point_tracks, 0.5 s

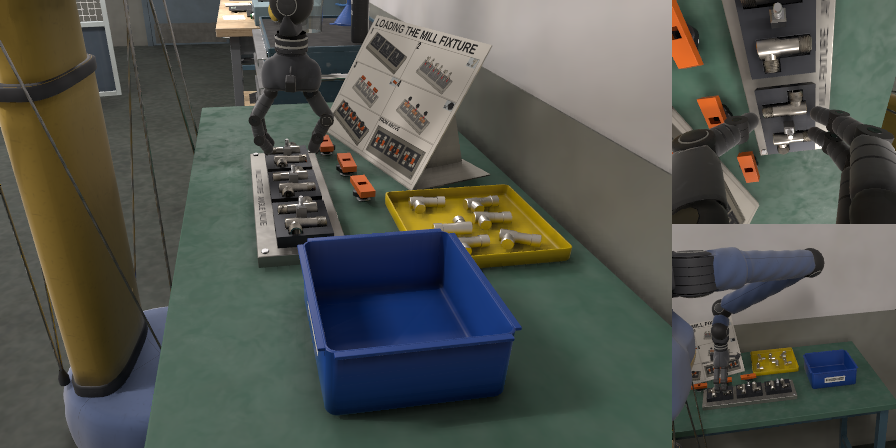R -89 -162 1098, -4 85 52, -100 -4 -1, 67, tips 0 -45 176, 15 44 178, -15 45 178. Base. Camera 456, 0 -88 -47
0: (290.2, 81.8, 1.036)
1: (312.1, 142.5, 1.099)
2: (268.1, 140.5, 1.097)
3: (0.000, -0.045, 0.176)
4: (0.015, 0.044, 0.178)
5: (-0.015, 0.045, 0.178)
base: (0.000, 0.000, 0.000)

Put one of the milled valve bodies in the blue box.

0: (290.7, 90.5, 1.043)
1: (307.7, 149.9, 1.107)
2: (273.5, 148.6, 1.105)
3: (0.000, -0.033, 0.176)
4: (0.015, 0.032, 0.178)
5: (-0.015, 0.033, 0.178)
